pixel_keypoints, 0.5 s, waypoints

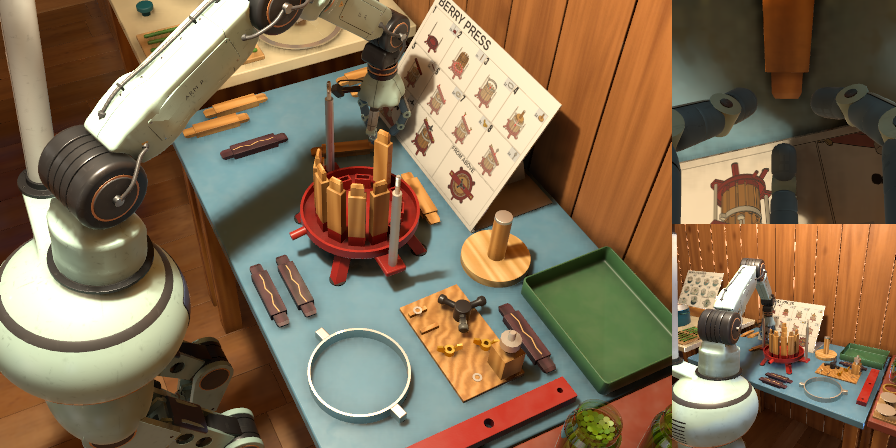R 92 -197 1659, 1 68 73, 36 -68 63, 40, tips 0 -28 147, 24 14 147, -24 14 147. Base. Camera 1136, -1 -68 -73

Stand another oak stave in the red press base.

R543314518538392517547367516t500500501i500500500m500500500 B500500500
